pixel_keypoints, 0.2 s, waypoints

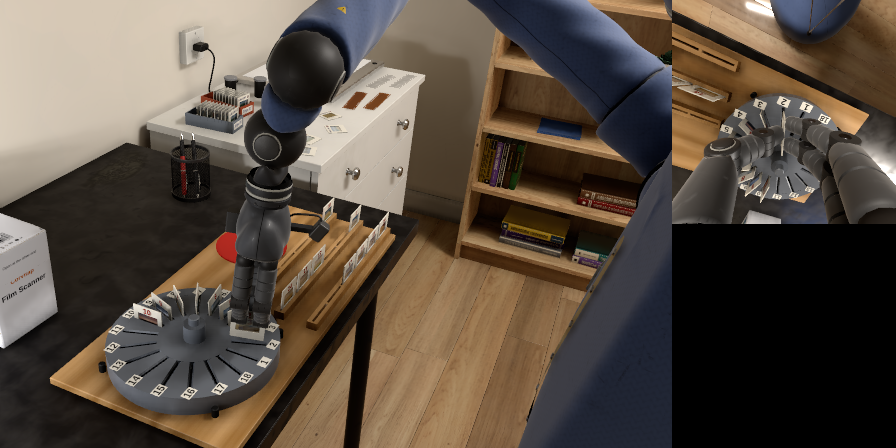R -117 120 975, -16 86 48, -5 48 -88, 0, tips 0 -11 176, 15 9 177, -15 9 178. Camera 700, 7 -87 -50

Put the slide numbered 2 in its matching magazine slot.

R426519501418621500416633500t500510496i500493497m500492497
